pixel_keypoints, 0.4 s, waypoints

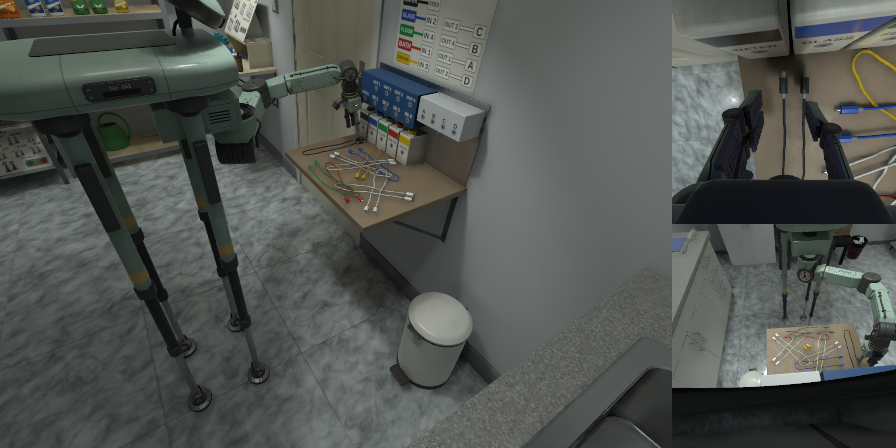R 79 -433 1509, 13 64 75, 44 64 -63, 48. Base. Camera 1495, 2 -78 -63

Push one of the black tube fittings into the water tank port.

R514323510514355505520362515
